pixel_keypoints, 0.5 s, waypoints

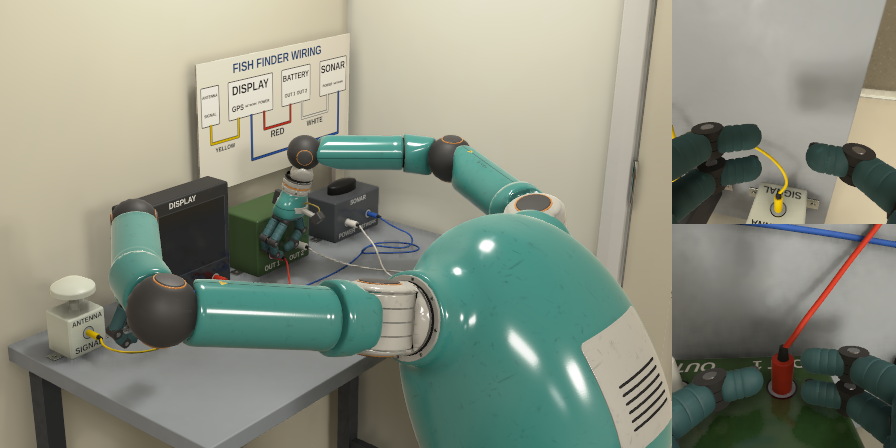R -119 63 2161, -23 90 37, -55 20 -81, 23, tips 0 -22 129, 12 18 131, -12 18 131. L -322 186 1690, -5 81 58, -64 42 -64, 27, tips 0 22 129, 12 -22 131, -12 -22 131. Base. Camera 869, 1 -94 -35

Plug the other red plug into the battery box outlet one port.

R465455489459527491446535488t500498500i500504499m500504499 L305580500296676499320653501t500500500i500500500m500500500 B500500500
